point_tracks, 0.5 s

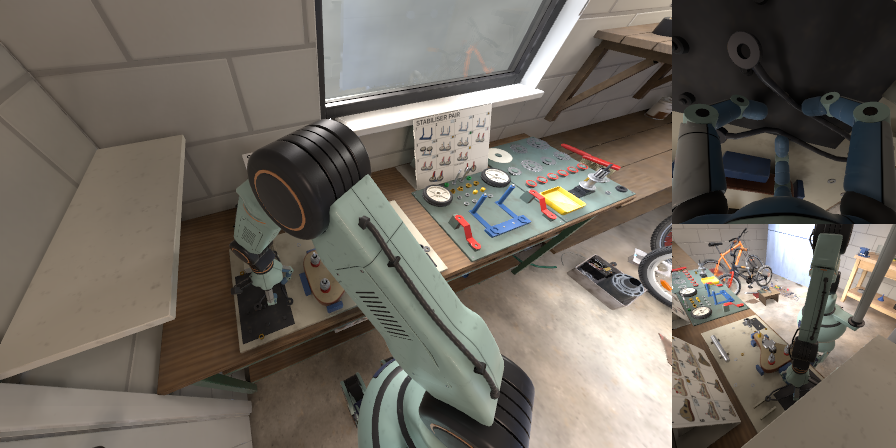R -198 207 725, 0 63 77, -17 -76 63, 45, tips 0 -28 134, 29 13 135, -29 13 135. Base. Head -22 51. Camera 709, 0 -63 -77
0: (264.7, 269.4, 0.632)
1: (273.7, 296.7, 0.705)
2: (273.7, 277.8, 0.745)
3: (0.000, -0.028, 0.134)
4: (0.029, 0.013, 0.135)
5: (-0.029, 0.013, 0.135)
base: (0.000, 0.000, 0.000)
head: (-0.376, 0.886)

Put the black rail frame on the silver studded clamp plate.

0: (261.2, 262.4, 0.601)
1: (271.1, 289.8, 0.677)
2: (271.3, 273.9, 0.710)
3: (0.000, -0.030, 0.133)
4: (0.024, 0.016, 0.131)
5: (-0.023, 0.016, 0.131)
head: (-0.375, 0.886)
